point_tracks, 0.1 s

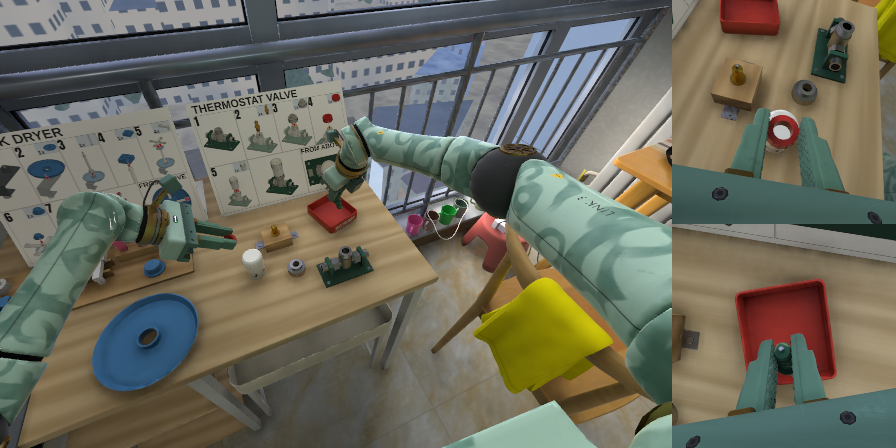R -2 -78 757, -25 42 87, 72 -52 46, 14. L -223 29 590, 69 19 70, 43 67 -61, 25. Camera 595, 0 -67 -74
0: (347.6, 166.6, 0.652)
1: (329.6, 196.6, 0.749)
2: (338.8, 190.5, 0.765)
10: (160.9, 226.7, 0.506)
11: (228.5, 245.0, 0.576)
12: (224.1, 229.6, 0.603)

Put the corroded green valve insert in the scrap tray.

0: (347.0, 169.5, 0.658)
1: (331.1, 197.6, 0.758)
2: (336.5, 194.0, 0.767)
10: (160.9, 226.8, 0.506)
11: (227.2, 240.6, 0.583)
12: (225.2, 233.7, 0.595)
